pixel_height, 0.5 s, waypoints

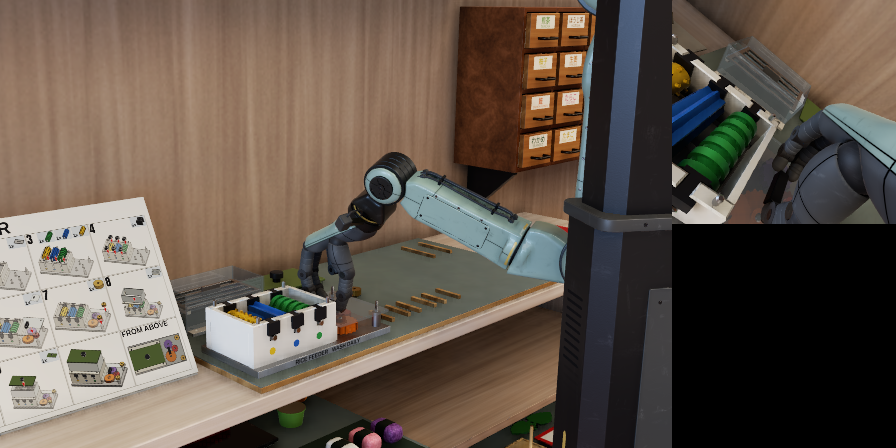R -9 503 1496, 0 100 2, -71 -1 71, 36, tips 20 27 149, 31 83 150, 8 82 150, -14 52 67. Base. Camera 579, 0 24 97, 100 -1 0

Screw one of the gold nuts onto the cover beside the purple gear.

R328297075500500500518t500492500i500510500m500510500r501497508 B500500500
